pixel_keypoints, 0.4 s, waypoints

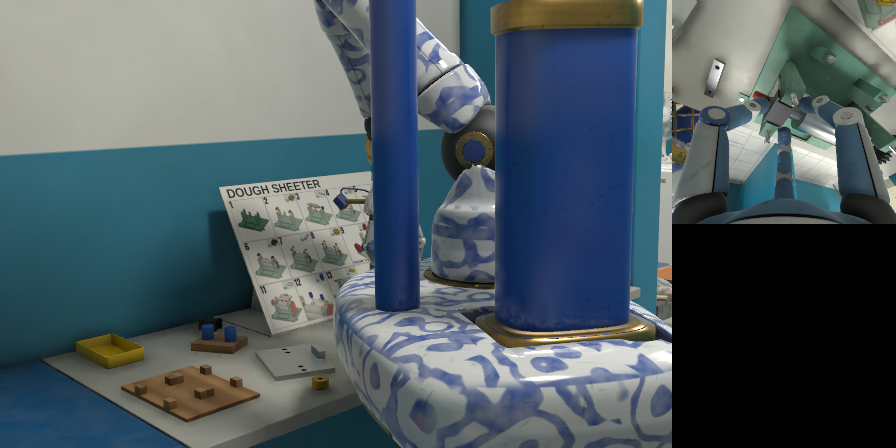R 100 73 1365, 5 98 17, 74 -15 65, 41, tips 0 -28 147, 24 15 148, -25 15 149. Base. Camera 407, -3 -99 -15

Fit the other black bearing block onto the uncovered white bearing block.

R552445498541550497567539499t500499500i501499498m500499498 B500500500
